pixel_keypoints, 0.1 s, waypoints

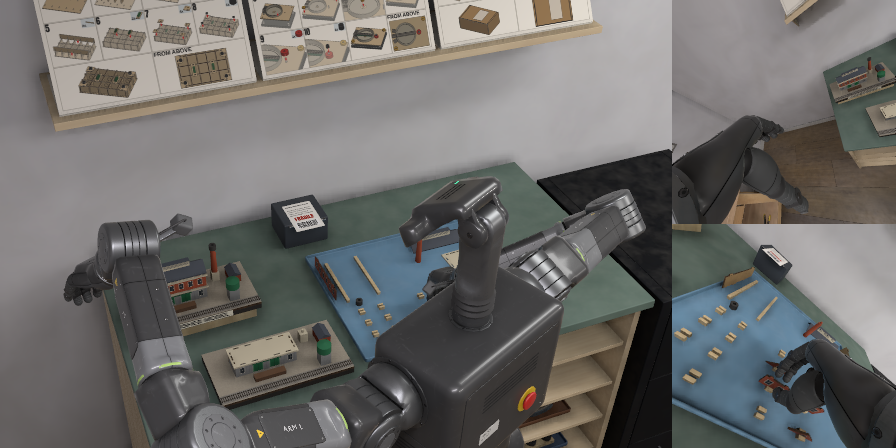R 239 192 2096, -4 76 65, -37 -62 69, 14, tips 15 33 125, 23 61 125, 6 61 125, -10 40 66, -22 39 59. L -345 134 1397, -1 80 60, 71 43 -56, 96, tips 15 12 123, 21 -106 124, 4 -106 125, -13 -107 122, -28 -104 102. Base. Camera 1454, 1 -80 -60

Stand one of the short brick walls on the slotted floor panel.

R607567501605631500596614502t500500500i500500500m500500500r500500499l501500500 L268537499301655500259601500 B500500500
